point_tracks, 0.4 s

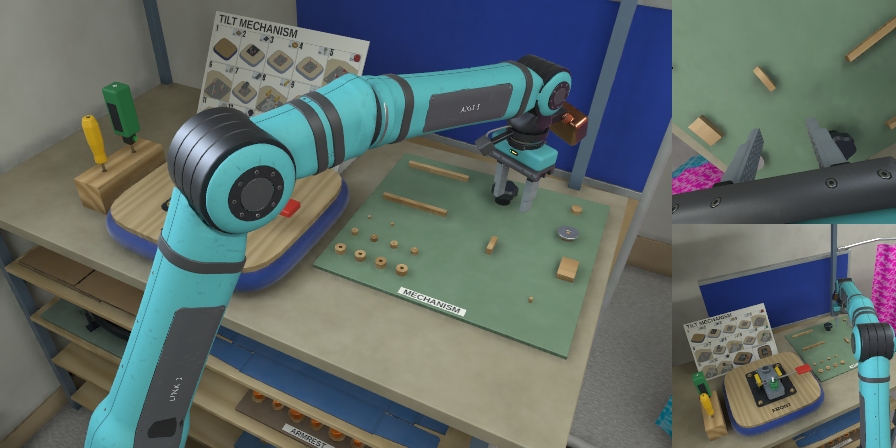R 330 -50 1082, 1 78 62, -57 -51 64, 52. Base. Camera 739, -1 -78 -63
0: (523.8, 140.4, 1.007)
1: (526.6, 205.7, 1.058)
2: (496.8, 187.2, 1.105)
base: (0.000, 0.000, 0.000)

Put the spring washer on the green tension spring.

0: (583.8, 159.3, 1.014)
1: (582.6, 223.7, 1.065)
2: (552.7, 203.5, 1.114)
base: (0.000, 0.000, 0.001)
